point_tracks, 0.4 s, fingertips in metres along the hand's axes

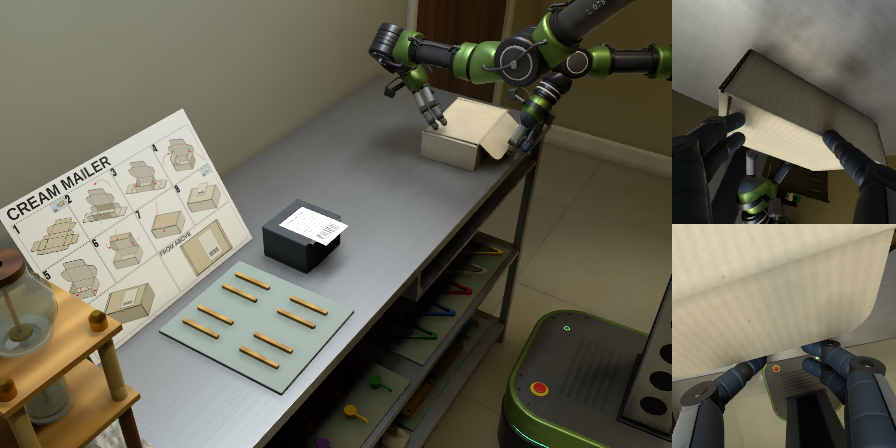R 447 -187 1708, -21 69 69, 67 -42 62, 36, tips 0 -27 146, 12 26 147, -12 26 147. L 253 -268 1713, 55 78 31, 15 -45 88, 80, tips 0 50 145, 12 -48 146, -12 -48 147. Base. Camera 891, 0 -80 -59
0: (536.5, 107.7, 1.625)
1: (510.7, 151.0, 1.691)
2: (522.3, 143.1, 1.726)
3 thumb: (0.000, -0.027, 0.146)
4 index: (0.012, 0.026, 0.147)
5 middle: (-0.012, 0.026, 0.147)
10: (412.5, 73.3, 1.676)
11: (437.9, 108.1, 1.757)
12: (437.1, 120.9, 1.669)
13 thumb: (0.000, 0.050, 0.145)
14 index: (0.012, -0.048, 0.146)
15 middle: (-0.012, -0.048, 0.147)
base: (0.000, 0.000, 0.000)

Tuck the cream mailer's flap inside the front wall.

0: (535.0, 106.9, 1.626)
1: (509.3, 150.2, 1.692)
2: (520.9, 142.2, 1.727)
4 index: (0.012, 0.027, 0.147)
5 middle: (-0.012, 0.027, 0.146)
10: (413.6, 74.0, 1.673)
11: (440.2, 107.5, 1.754)
12: (436.0, 122.8, 1.673)
13 thumb: (0.000, 0.048, 0.145)
14 index: (0.012, -0.047, 0.146)
